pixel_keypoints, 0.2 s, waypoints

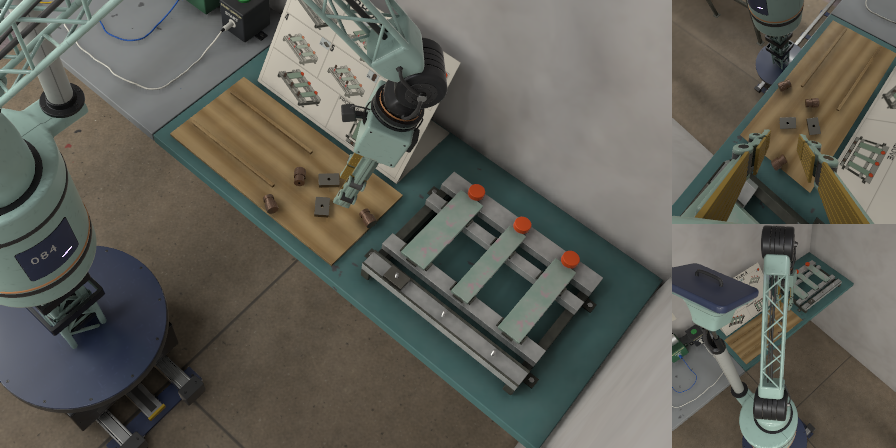R 25 -78 1481, -32 49 81, 21 -80 56, 53. Base. Camera 1349, 5 -51 -86

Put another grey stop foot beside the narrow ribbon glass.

R529399498499453509516411502 B500500500
